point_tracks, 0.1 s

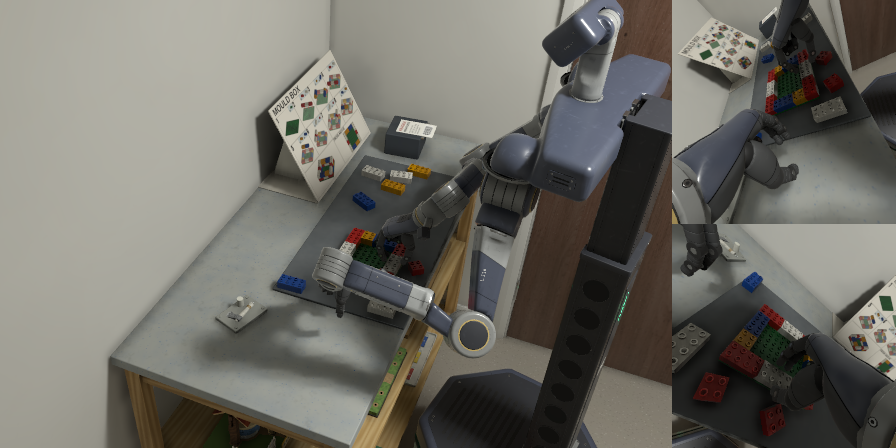R 145 83 1864, -3 78 62, -92 -27 29, 31, tips 15 24 124, 24 70 125, 6 70 125, -10 40 65, -21 39 59. L 11 181 1699, -3 79 62, -7 61 -79, 40, tips 15 -20 124, 24 -74 126, 6 -74 125, -10 -41 66, -21 -39 59. Base. Camera 1269, 3 -79 -62
0: (397.4, 218.2, 1.790)
1: (402.9, 259.1, 1.857)
2: (383.7, 253.4, 1.872)
3: (0.015, 0.024, 0.124)
4: (0.024, 0.070, 0.125)
5: (0.006, 0.070, 0.125)
6: (-0.010, 0.040, 0.065)
7: (-0.021, 0.039, 0.059)
10: (341.5, 262.9, 1.625)
11: (338.9, 311.9, 1.675)
12: (340.7, 293.6, 1.722)
13: (0.015, -0.020, 0.124)
14: (0.024, -0.074, 0.126)
15: (0.006, -0.074, 0.125)
16: (-0.010, -0.041, 0.066)
17: (-0.021, -0.039, 0.059)
base: (0.000, 0.000, 0.000)

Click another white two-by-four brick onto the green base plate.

0: (397.3, 218.3, 1.790)
1: (401.5, 258.7, 1.858)
2: (385.0, 253.8, 1.871)
3: (0.015, 0.027, 0.124)
4: (0.024, 0.064, 0.125)
5: (0.006, 0.065, 0.125)
6: (-0.010, 0.040, 0.066)
7: (-0.021, 0.039, 0.060)
10: (341.6, 262.9, 1.625)
11: (339.0, 312.0, 1.675)
12: (340.7, 293.6, 1.722)
13: (0.015, -0.019, 0.125)
14: (0.023, -0.073, 0.125)
16: (-0.010, -0.040, 0.066)
